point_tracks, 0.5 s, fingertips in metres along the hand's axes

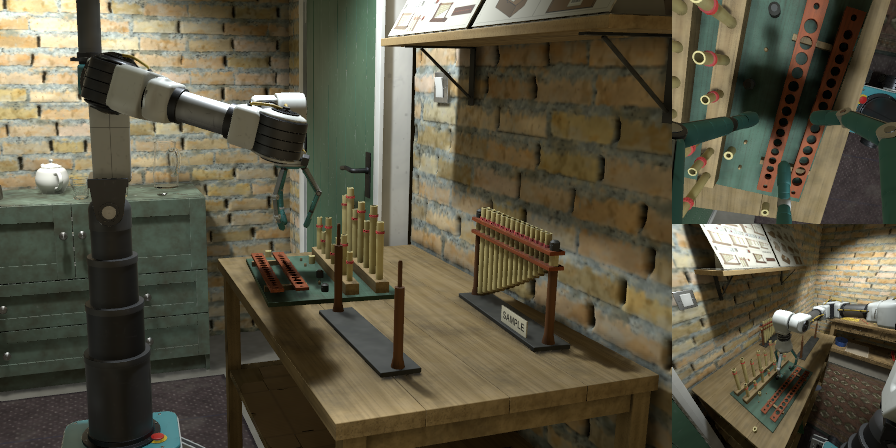R -115 -3 1888, -1 98 20, -100 -1 2, 63, tips 0 -37 200, 33 19 200, -33 19 200. Base. Camera 1333, 1 -98 -20
0: (290.1, 175.6, 1.864)
1: (306.5, 222.2, 1.887)
2: (274.1, 221.8, 1.889)
3 thumb: (0.000, -0.037, 0.200)
4 index: (0.033, 0.019, 0.200)
5 middle: (-0.033, 0.019, 0.200)
base: (0.000, 0.000, 0.000)

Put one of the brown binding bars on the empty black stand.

0: (287.1, 190.1, 1.871)
1: (302.0, 235.9, 1.900)
2: (272.5, 236.5, 1.891)
3 thumb: (0.000, -0.034, 0.200)
4 index: (0.030, 0.017, 0.200)
5 middle: (-0.030, 0.017, 0.200)
